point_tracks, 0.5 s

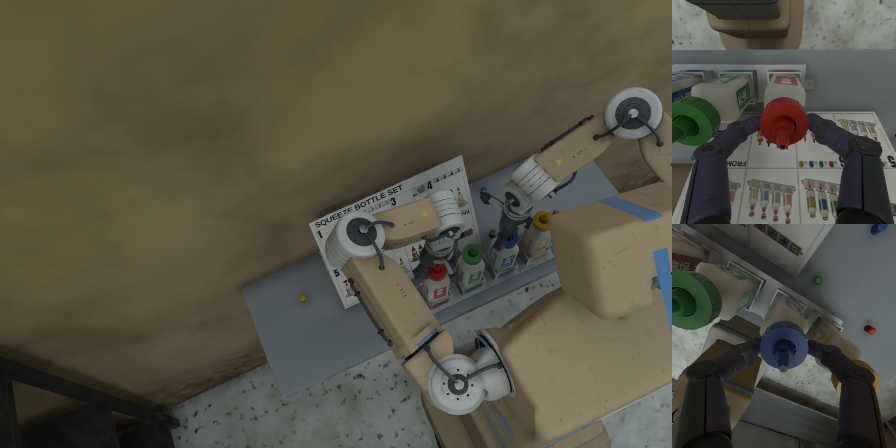R 421 32 1398, 13 44 89, 63 -73 27, 42, tips 0 -29 145, 0 29 146. L 245 110 1385, 13 44 89, -89 44 -9, 42, tips 0 30 146, 0 -29 146. Base. Camera 2286, -13 -44 -89
0: (514.4, 213.8, 1.291)
1: (500.1, 245.3, 1.389)
2: (513.9, 226.7, 1.406)
3: (0.000, -0.029, 0.145)
4: (0.000, 0.029, 0.146)
10: (437.5, 248.9, 1.278)
11: (424.8, 274.3, 1.382)
12: (447.2, 262.9, 1.387)
13: (0.000, 0.030, 0.146)
14: (0.000, -0.029, 0.146)
base: (0.000, 0.000, 0.000)

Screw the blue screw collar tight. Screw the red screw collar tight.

0: (514.6, 213.9, 1.291)
1: (497.5, 234.6, 1.403)
2: (517.2, 237.5, 1.393)
3: (0.000, -0.006, 0.137)
4: (0.000, -0.004, 0.133)
10: (437.7, 248.7, 1.279)
11: (428.1, 263.2, 1.394)
12: (444.4, 273.7, 1.377)
13: (0.000, 0.005, 0.138)
14: (0.000, 0.004, 0.133)
